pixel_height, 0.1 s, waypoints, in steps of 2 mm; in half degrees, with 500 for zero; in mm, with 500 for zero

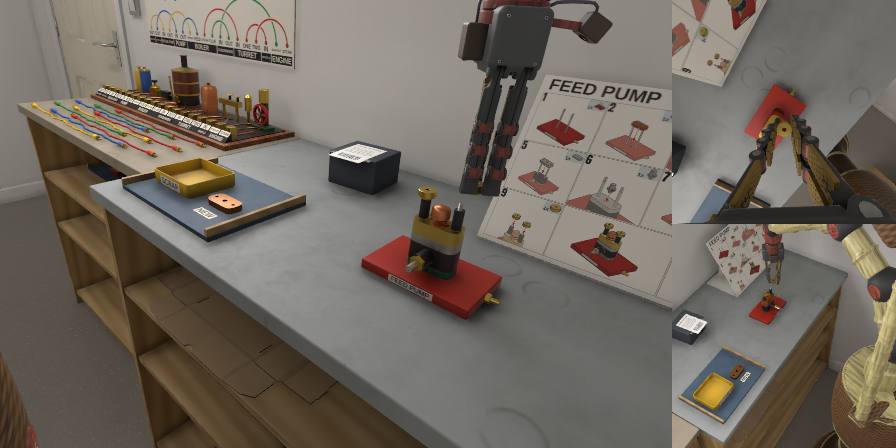R 182 160 475, 0 100 0, -9 0 -100, 22. Camera 1194, 3 45 89, 100 -6 0

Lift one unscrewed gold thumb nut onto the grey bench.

R488188511500550500490
